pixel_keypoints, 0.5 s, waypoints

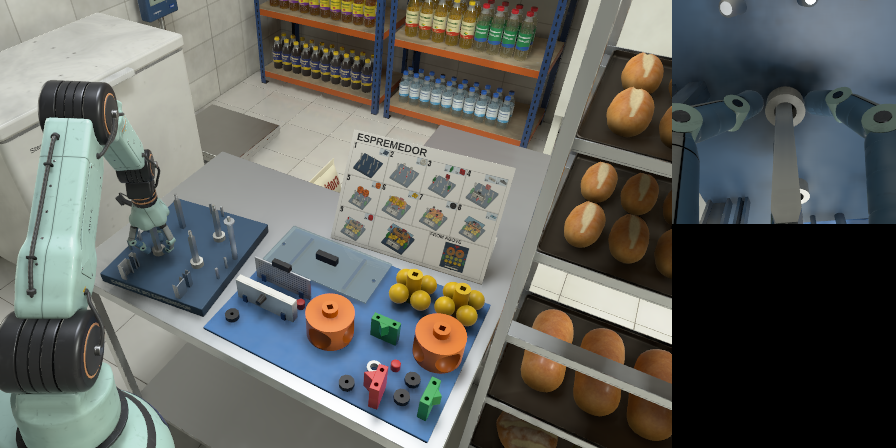R -458 54 1399, -2 74 68, 86 -34 39, 36, tips 0 -26 146, 23 13 146, -22 13 146. Base. Camera 1022, 1 -75 -66

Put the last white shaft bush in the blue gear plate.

R310465486307525486333511489t500494500i505503500m494503500
